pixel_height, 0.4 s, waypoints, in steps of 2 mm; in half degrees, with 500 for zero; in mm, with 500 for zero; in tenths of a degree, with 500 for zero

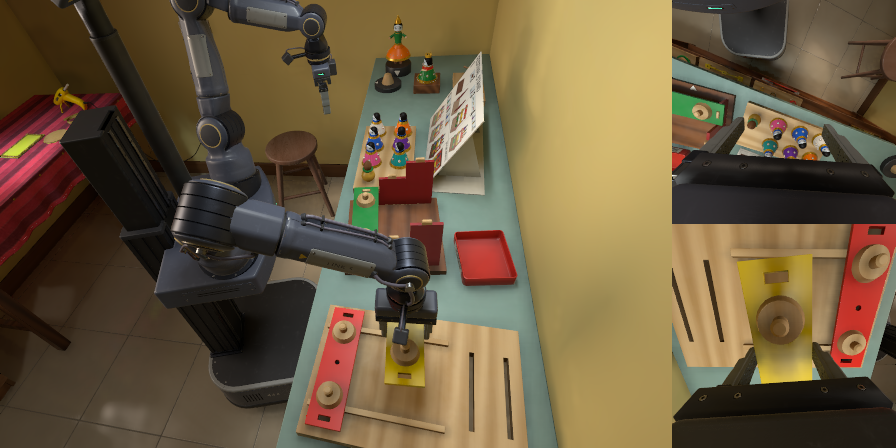R 54 738 383, 0 100 0, -99 0 13, 73. L -104 588 1077, 0 100 0, -11 0 99, 110. Base. Camera 1670, -9 72 69, 99 12 0

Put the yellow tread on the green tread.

R382265483500495501489 L324099541500500500500 B500500500
